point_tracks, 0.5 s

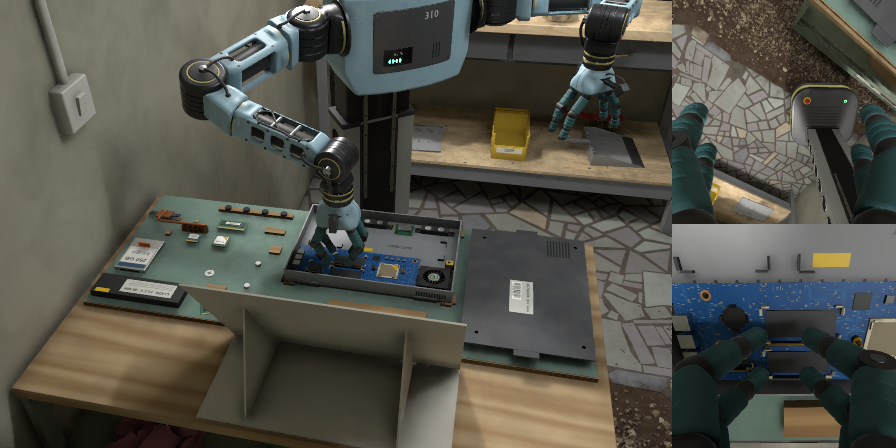R 8 60 1350, 3 80 60, 97 11 -20, 25, tips 19 -20 131, 19 21 131, -19 21 131, -19 -21 131. L 530 -214 1424, 3 80 61, -93 24 -27, 112, tips 19 66 131, 19 -66 131, -19 -66 131, -19 66 131. Base. Camera 925, -3 -80 -60
0: (337.2, 204.2, 1.279)
1: (328.1, 251.5, 1.355)
2: (349.6, 254.1, 1.346)
3: (0.019, -0.020, 0.131)
4: (0.019, 0.021, 0.131)
5: (-0.019, 0.021, 0.131)
6: (-0.019, -0.021, 0.131)
10: (594.9, 70.3, 1.352)
11: (557.5, 129.2, 1.406)
12: (608.7, 116.7, 1.442)
13: (0.019, 0.066, 0.131)
14: (0.019, -0.066, 0.131)
15: (-0.019, -0.066, 0.131)
16: (-0.019, 0.066, 0.131)
base: (0.000, 0.000, 0.000)

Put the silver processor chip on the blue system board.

0: (273.4, 186.4, 1.311)
1: (269.5, 235.9, 1.380)
2: (284.8, 237.8, 1.373)
3: (0.019, -0.014, 0.131)
4: (0.019, 0.013, 0.130)
5: (-0.019, 0.014, 0.130)
6: (-0.019, -0.013, 0.130)
10: (594.3, 69.9, 1.352)
11: (557.0, 128.9, 1.406)
12: (608.2, 116.3, 1.442)
